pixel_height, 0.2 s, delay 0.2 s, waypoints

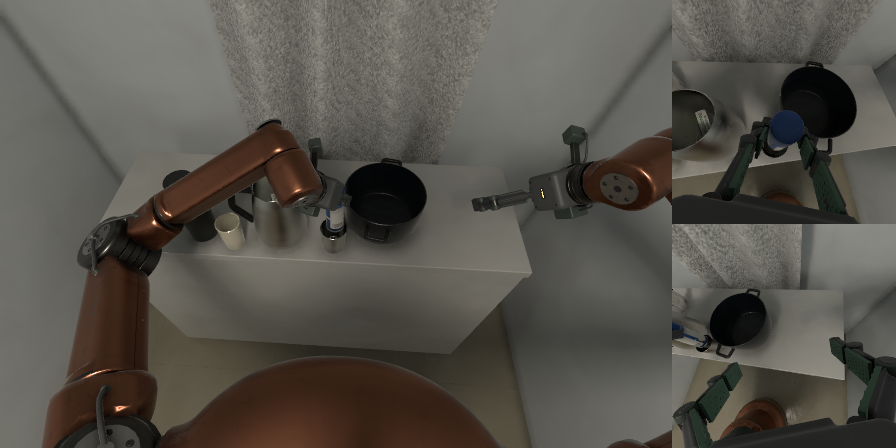R 353 555 466, -17 82 55, 95 0 30, 138. L -4 634 531, 24 80 55, 92 0 -39, 46. Camera 848, 0 81 58, 100 0 0

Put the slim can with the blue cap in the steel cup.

R506196292499501499500 L332211160500500500491
